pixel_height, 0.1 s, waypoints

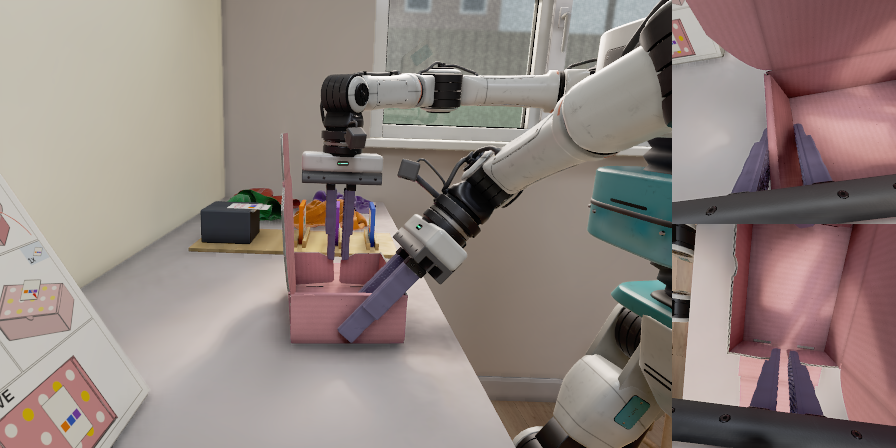R 10 213 753, -1 100 0, -100 -1 -7, 12. L 25 252 552, -67 74 -8, -6 5 100, 29. Camera 277, 1 21 98, 100 -3 0

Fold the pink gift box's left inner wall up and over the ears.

R337259048500500498502 L347325024499500499497
